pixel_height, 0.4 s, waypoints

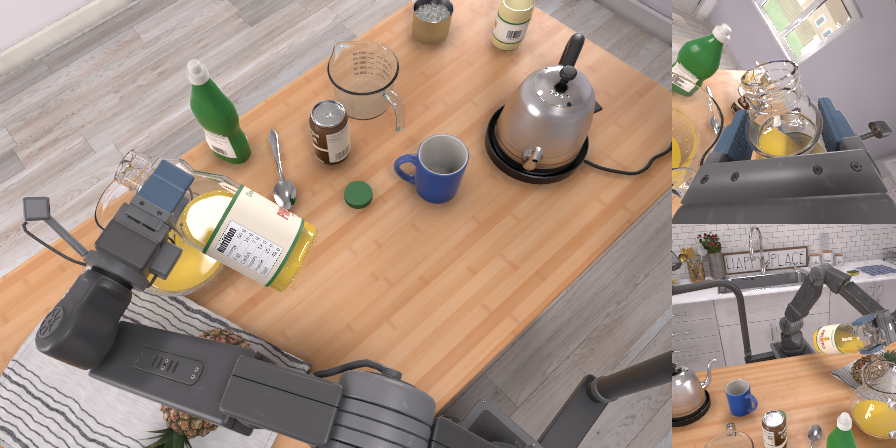R -224 481 291, 41 0 91, 40 -90 -18, 74. Camera 762, -6 89 45, 100 7 0

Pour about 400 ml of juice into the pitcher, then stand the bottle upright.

R171188282494500484490
